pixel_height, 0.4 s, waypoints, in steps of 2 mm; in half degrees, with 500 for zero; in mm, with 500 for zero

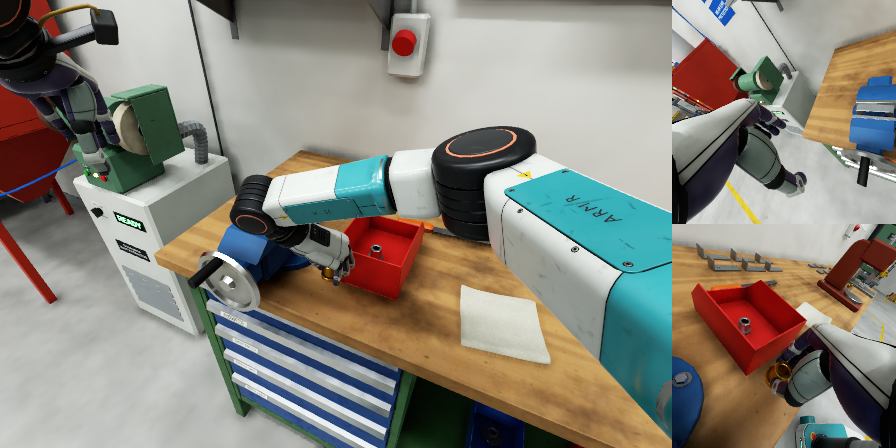R -12 457 487, 1 97 26, 100 0 -4, 19, tips 16 31 122, 21 65 123, 3 65 123, -12 60 120, -28 61 108. L -308 178 414, 2 100 5, 40 4 -92, 72, tips 15 -4 122, 21 -92 122, 4 -90 123, -12 -91 120, -28 -91 103. Camera 1446, 0 59 81, 100 0 0

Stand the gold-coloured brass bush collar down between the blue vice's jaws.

R326240529499468500485t502520493i499487497m501491497r500499500l501499500 L122201600508489496478t500489500i500510501m500512500r500511500l500508503
